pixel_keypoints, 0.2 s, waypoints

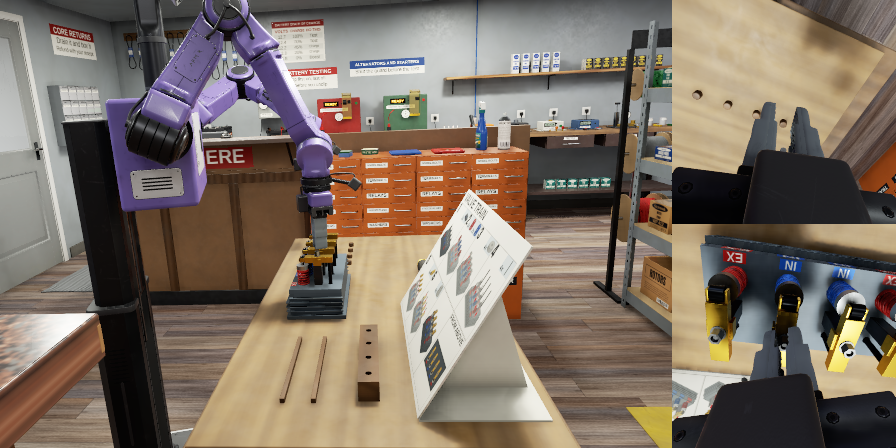R -37 42 1122, 5 97 25, -25 -23 94, 10. L -78 -92 1512, 5 97 24, -13 -24 96, 17. Base. Camera 474, -5 -97 -25

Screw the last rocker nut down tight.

R480450500485529497482522503 L472397500474453500475456500 B500500501
